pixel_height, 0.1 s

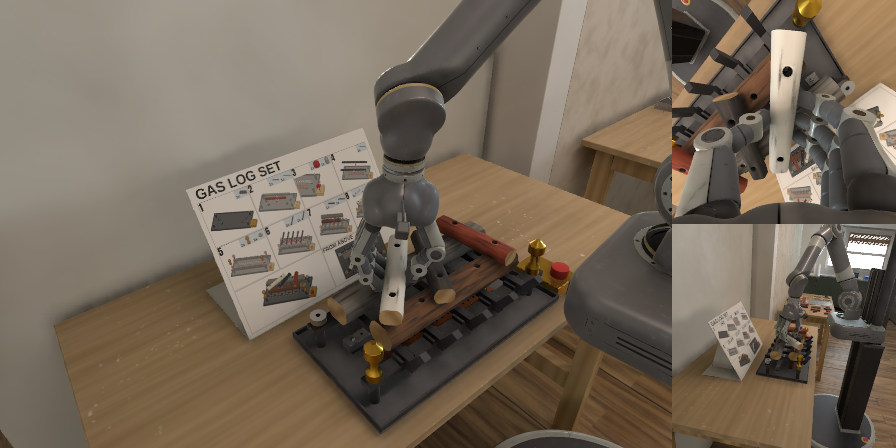R 69 477 600, -6 100 0, -99 -6 15, 29, tips 0 -29 175, 30 25 178, 0 24 178, -30 23 178. Base. Camera 644, -3 54 84, 100 6 0

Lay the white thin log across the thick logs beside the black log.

R393271162500500500485t500523492i500488496m500487495r500489496 B500500500
